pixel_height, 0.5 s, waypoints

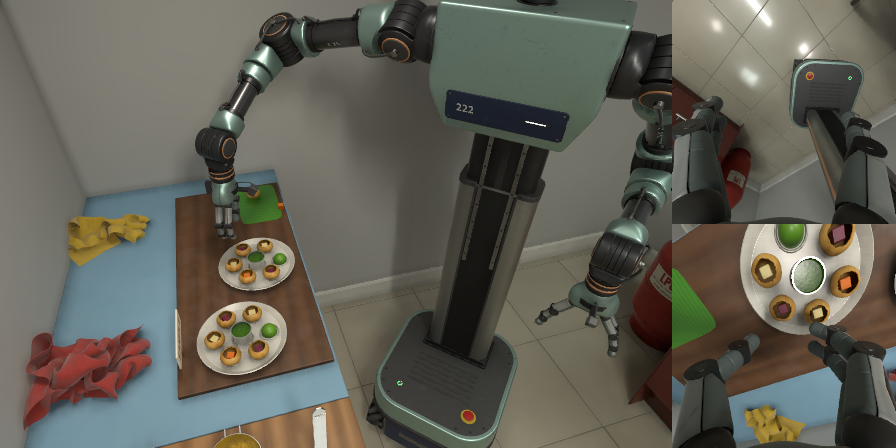R -274 741 912, 0 100 0, -8 0 -100, 54, tips 0 -36 146, 12 36 147, -12 35 147. L 522 815 623, 0 100 0, -86 0 51, 126, tips 0 75 145, 12 -74 147, -12 -74 147. Base. Camera 859, 0 63 78, 100 1 0

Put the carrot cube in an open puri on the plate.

R230222119500500500501t500500500i500501500m500500500 L575332044500500500500 B500500500
